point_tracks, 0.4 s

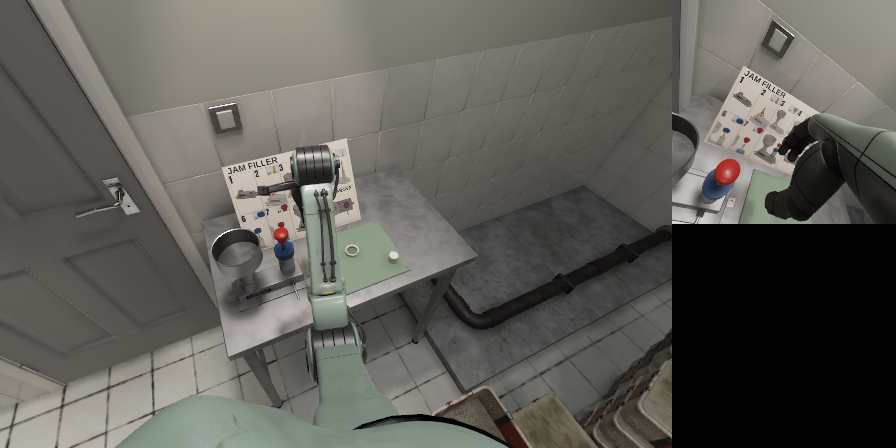R -80 -38 799, -1 67 74, -15 -74 66, 60, tips 19 17 148, 31 96 150, 8 96 149, -13 49 79. Base. Head 45 48. Camera 853, 0 -67 -74
0: (300.6, 171.6, 0.710)
1: (305.4, 219.5, 0.773)
2: (302.8, 197.7, 0.826)
3: (0.019, 0.017, 0.148)
4: (0.031, 0.096, 0.150)
5: (0.008, 0.096, 0.149)
6: (-0.013, 0.049, 0.079)
base: (0.000, 0.000, 0.000)
head: (0.779, 0.837)

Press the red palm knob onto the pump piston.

0: (322.5, 165.9, 0.725)
1: (325.4, 213.4, 0.788)
2: (321.6, 192.3, 0.841)
3: (0.019, 0.016, 0.148)
head: (0.777, 0.837)
